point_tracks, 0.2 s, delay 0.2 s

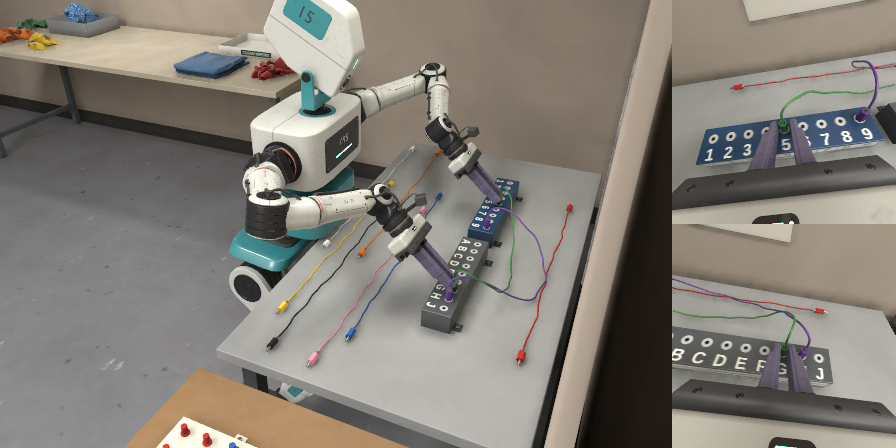R 267 135 1399, 67 74 5, -45 45 -77, 13. L 468 -79 1742, 67 74 8, -44 48 -76, 23. Base. Camera 923, -2 -85 -52
0: (415.3, 242.9, 1.394)
1: (451.5, 277.2, 1.412)
2: (447.3, 284.7, 1.387)
10: (469.0, 164.8, 1.732)
11: (494.1, 199.0, 1.726)
12: (497.6, 192.4, 1.758)
base: (0.000, 0.000, 0.000)

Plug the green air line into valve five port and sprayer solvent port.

0: (414.8, 241.6, 1.393)
1: (451.9, 274.6, 1.414)
2: (446.3, 284.3, 1.381)
10: (468.9, 164.8, 1.733)
11: (494.0, 198.9, 1.726)
12: (497.5, 192.4, 1.758)
